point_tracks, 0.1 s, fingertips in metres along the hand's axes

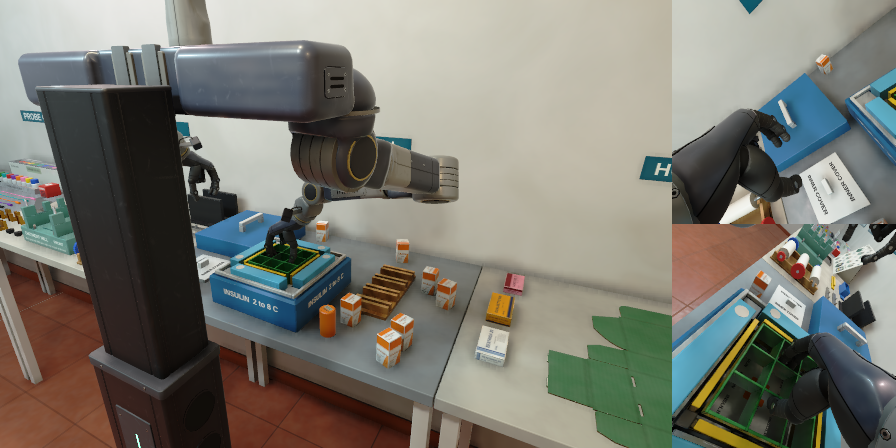R -148 94 1084, -1 93 36, -87 -18 46, 42, tips 15 18 124, 24 76 125, 7 76 125, -10 42 56, -22 42 51. L -391 -90 1163, 1 93 36, -47 32 -82, 48, tips 15 -15 124, 23 -78 125, 6 -78 125, -10 -40 66, -21 -39 60. Base. Camera 589, 0 -93 -36
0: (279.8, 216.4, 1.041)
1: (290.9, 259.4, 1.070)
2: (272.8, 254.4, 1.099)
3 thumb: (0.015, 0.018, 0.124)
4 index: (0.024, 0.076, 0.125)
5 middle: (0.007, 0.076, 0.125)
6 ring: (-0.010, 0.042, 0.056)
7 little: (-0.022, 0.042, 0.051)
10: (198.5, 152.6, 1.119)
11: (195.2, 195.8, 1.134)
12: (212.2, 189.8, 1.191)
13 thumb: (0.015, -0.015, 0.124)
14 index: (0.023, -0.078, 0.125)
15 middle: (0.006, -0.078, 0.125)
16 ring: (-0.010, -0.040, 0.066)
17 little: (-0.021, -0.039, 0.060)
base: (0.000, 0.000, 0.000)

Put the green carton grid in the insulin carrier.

0: (280.1, 222.5, 1.047)
1: (289.1, 264.6, 1.079)
2: (275.5, 260.6, 1.102)
3 thumb: (0.016, 0.031, 0.122)
4 index: (0.023, 0.068, 0.124)
5 middle: (0.006, 0.069, 0.123)
6 ring: (-0.011, 0.043, 0.056)
10: (198.4, 152.7, 1.119)
11: (195.1, 195.9, 1.134)
12: (212.2, 189.9, 1.191)
13 thumb: (0.015, -0.014, 0.124)
14 index: (0.023, -0.079, 0.125)
15 middle: (0.007, -0.078, 0.125)
16 ring: (-0.010, -0.040, 0.067)
17 little: (-0.021, -0.039, 0.059)
